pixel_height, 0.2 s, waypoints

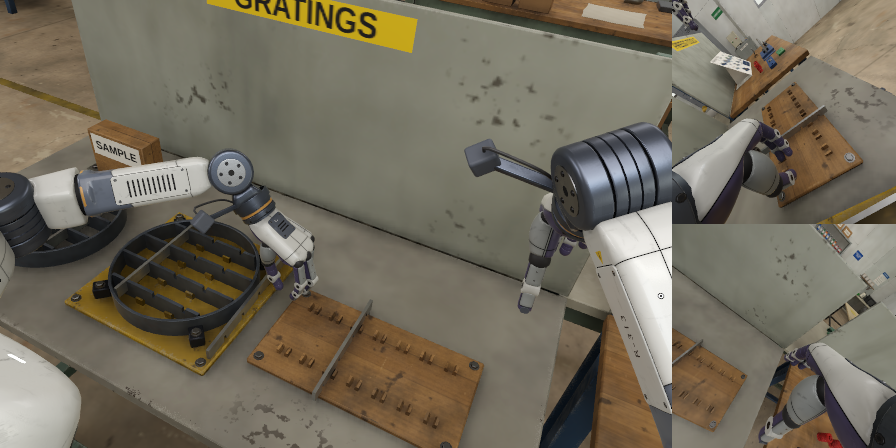R 263 398 427, 0 100 0, 45 0 89, 96, tips 15 -12 123, 21 106 124, 4 106 125, -13 107 122, -28 104 102. L -39 635 607, 5 100 -2, -90 5 44, 18, tips 15 -30 124, 23 -63 125, 7 -63 125, -10 -40 66, -22 -39 59. Camera 734, 4 63 78, 100 -7 0

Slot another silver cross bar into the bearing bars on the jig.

R534269336 L314299097500501500500t500500500i500500500m500500500r500500499l500500500
